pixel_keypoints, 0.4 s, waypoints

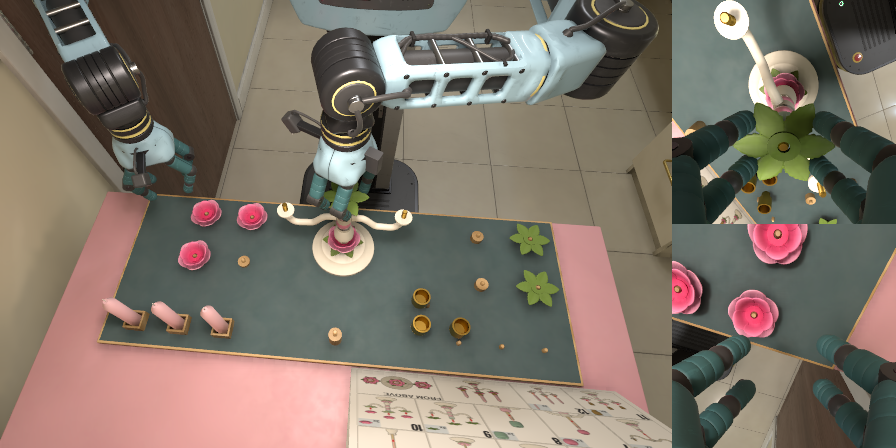R -291 -73 698, 1 48 87, -97 23 -12, 44, tips 19 -30 131, 19 30 131, -19 30 131, -19 -30 131. L 13 -43 599, 1 48 88, 52 -75 41, 37, tips 19 27 131, 19 -27 131, -19 -27 131, -19 26 131. Base. Camera 696, -1 -48 -87

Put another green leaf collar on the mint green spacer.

Ri500500500m500500500r500500500 L509386523514447513500477524t500499500i500502500m500502499r500497499 B500500500
